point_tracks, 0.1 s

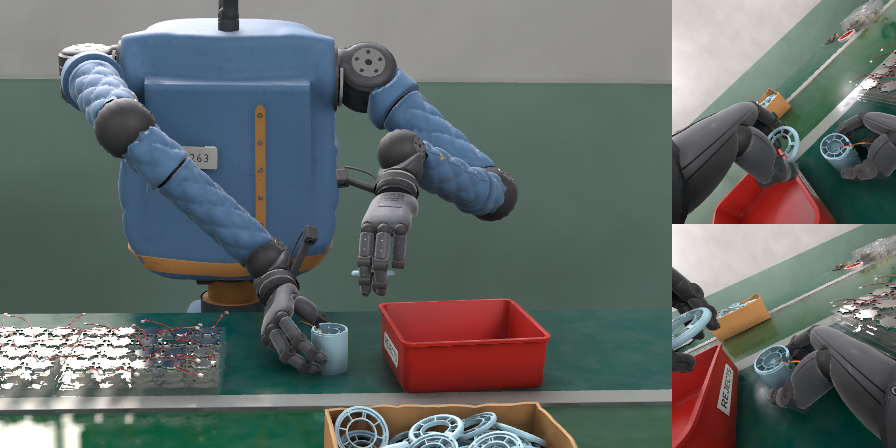R -13 184 1468, 72 62 -30, -51 19 -84, 44, tips 18 17 123, 26 78 125, 6 78 124, -14 43 57. L 55 84 1442, -5 100 -1, 15 2 99, 34, tips 16 -21 123, 26 -76 125, 6 -68 123, -14 -43 56. Camera 549, 1 -97 -24
0: (266.6, 297.6, 1.503)
1: (337.3, 345.3, 1.495)
2: (314.0, 358.6, 1.441)
3: (0.018, 0.017, 0.123)
4: (0.026, 0.078, 0.125)
5: (0.006, 0.078, 0.124)
6: (-0.014, 0.043, 0.057)
10: (378.9, 197.6, 1.443)
11: (376.7, 282.4, 1.469)
12: (372.3, 283.9, 1.415)
13: (0.016, -0.021, 0.123)
14: (0.026, -0.076, 0.125)
15: (0.006, -0.068, 0.123)
16: (-0.014, -0.043, 0.056)

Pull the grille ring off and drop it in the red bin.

0: (267.4, 298.8, 1.506)
1: (335.5, 347.6, 1.492)
2: (317.9, 358.2, 1.451)
3: (0.022, 0.058, 0.109)
4: (0.024, 0.052, 0.119)
5: (0.006, 0.055, 0.117)
6: (-0.013, 0.043, 0.057)
10: (413.6, 198.0, 1.431)
11: (410.8, 281.3, 1.462)
12: (408.5, 285.4, 1.424)
13: (0.018, -0.030, 0.122)
14: (0.025, -0.066, 0.124)
15: (0.006, -0.069, 0.123)
16: (-0.013, -0.043, 0.056)
